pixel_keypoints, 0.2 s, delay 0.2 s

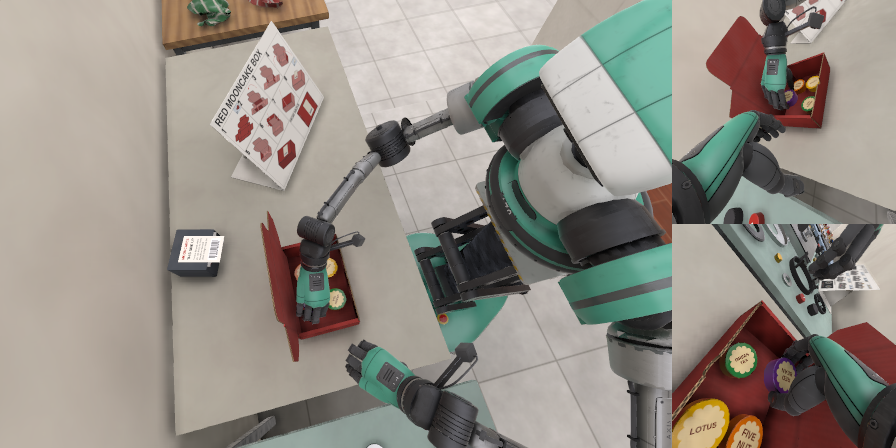R -57 192 780, -25 44 86, 18 90 -40, 50, tips 16 17 124, 20 82 126, 4 81 124, -13 76 122, -28 78 110. L 90 290 634, 2 41 91, 81 53 -26, 80, tips 15 1 125, 21 -95 125, 4 -94 125, -12 -94 122, -27 -96 107. Base. Camera 1639, -3 -41 -91

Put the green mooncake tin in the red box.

R486601560475602548478632556t499514498i500494500m500493499r500500500l500500500 L550707500562729501523685499t500500500i500500500m500500500r500500500l500500500 B500500500
